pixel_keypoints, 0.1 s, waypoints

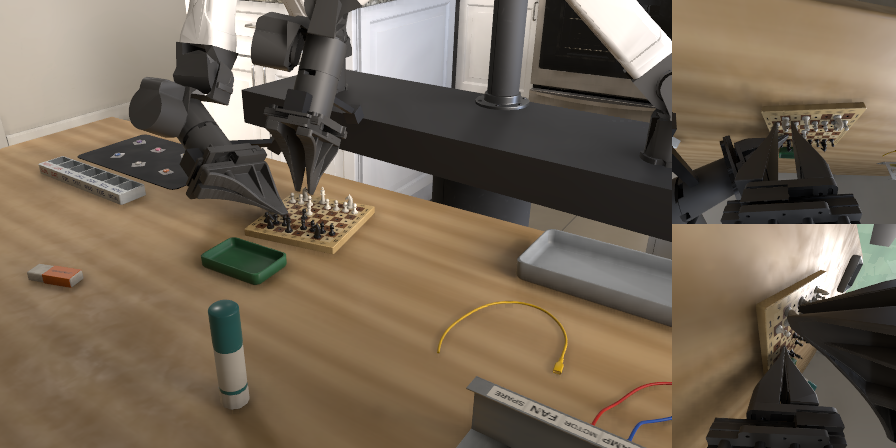R -76 -22 864, 56 74 -37, 46 -65 -60, 0. L -43 -55 902, -24 97 1, 90 23 -38, 18. Camera 1159, -3 -90 -44

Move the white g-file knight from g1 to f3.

R400383500441481500447466500 L490318499482445498459437500
